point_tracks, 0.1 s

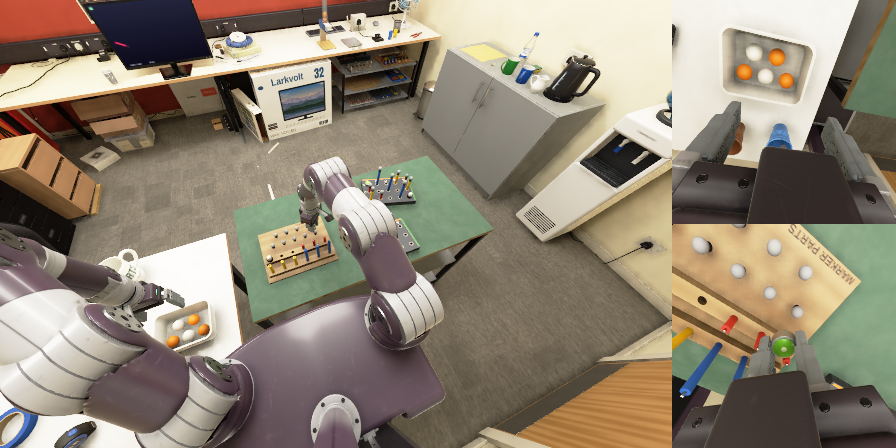R -98 9 988, -1 55 84, 39 -77 51, 26. L -514 252 683, 0 55 83, 92 -32 21, 94. Base. Camera 1699, 0 -55 -83
0: (309.8, 208.3, 0.888)
1: (309.7, 229.4, 0.977)
2: (314.4, 221.1, 1.000)
10: (131.3, 296.5, 0.583)
11: (181.6, 300.7, 0.695)
12: (139.9, 316.0, 0.671)
base: (0.000, 0.000, 0.000)

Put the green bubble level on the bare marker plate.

0: (323.8, 206.5, 0.897)
1: (323.9, 225.2, 0.992)
2: (325.9, 221.5, 1.002)
10: (131.4, 296.5, 0.583)
11: (181.7, 300.7, 0.695)
12: (140.0, 316.0, 0.670)
